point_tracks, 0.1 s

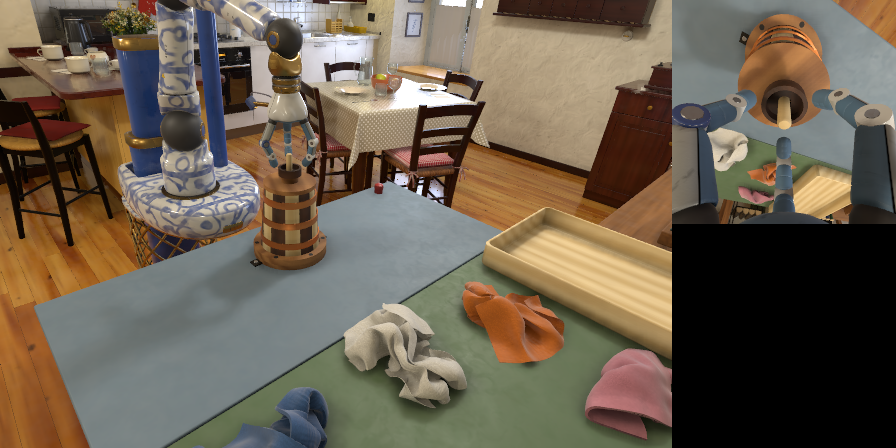R -106 -153 977, -2 87 48, 78 -29 55, 63, tips 0 -39 147, 34 20 147, -35 20 147. Base. Camera 598, 4 -87 -49
0: (286.5, 102.9, 0.919)
1: (272.8, 159.8, 0.954)
2: (303.5, 152.4, 1.000)
3: (0.000, -0.039, 0.147)
4: (0.034, 0.020, 0.147)
5: (-0.035, 0.020, 0.147)
base: (0.000, 0.000, 0.000)

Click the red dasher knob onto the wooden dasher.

0: (286.4, 100.1, 0.916)
1: (272.5, 157.3, 0.952)
2: (303.6, 149.9, 0.998)
5: (-0.035, 0.021, 0.147)
